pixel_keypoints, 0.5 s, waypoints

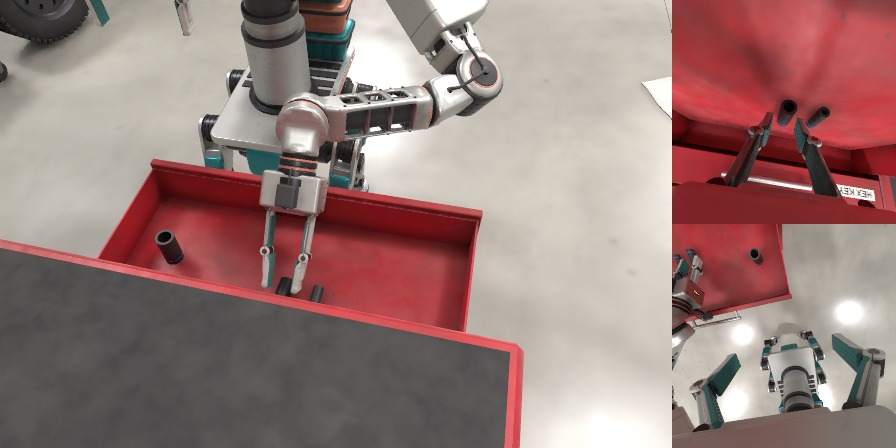R -309 -320 870, 5 61 79, -97 -17 19, 144. L -91 92 904, -15 98 13, 97 17 -19, 38. Camera 1527, -5 -61 -79

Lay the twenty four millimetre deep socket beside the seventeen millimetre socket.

R283117500357213500266198501 L428440446427540507383532447
